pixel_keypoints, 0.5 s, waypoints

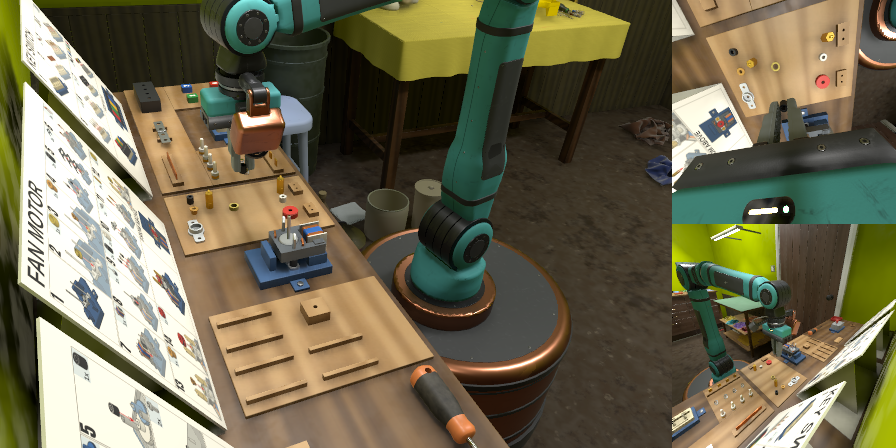R -148 -99 916, -7 81 58, 91 -19 37, 11. Camera 565, 7 -82 -57

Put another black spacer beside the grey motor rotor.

R452352384442468394459463393
